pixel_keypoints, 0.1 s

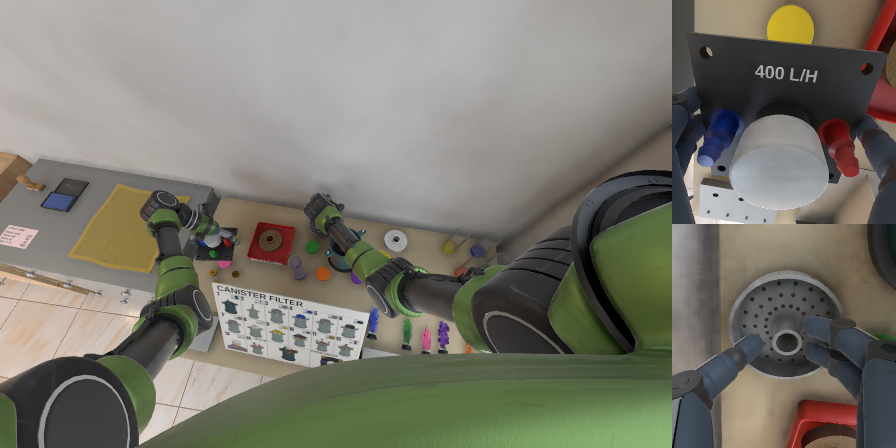R -56 -8 1062, 0 45 89, 8 89 -45, 31, tips 0 -25 146, 12 23 146, -12 24 146. L -408 60 949, 0 45 89, 100 1 0, 113, tips 0 64 146, 12 -66 147, -12 -66 147. Base. Head -14 63. Camera 984, 0 -45 -89

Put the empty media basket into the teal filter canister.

R483473501484487501485504501t500501500i500499500m500499500 L366501498398525499364524498t500454499i500535502m500535502 B500500500 E500500
